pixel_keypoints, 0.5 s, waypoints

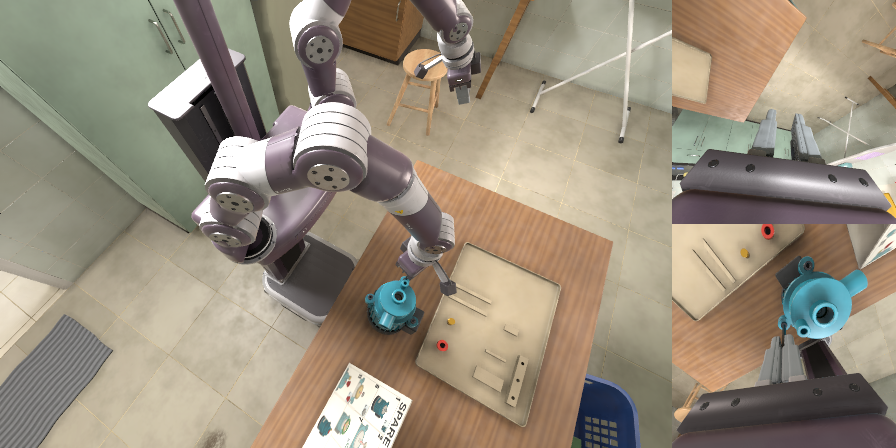R 188 116 752, 3 45 89, -80 55 -24, 5. L 344 -349 815, 46 32 83, 13 -95 29, 24. Base. Camera 1004, -3 -45 -89

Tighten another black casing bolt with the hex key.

R584543508577568502569569511 L621254500626296500626315500 B500500500
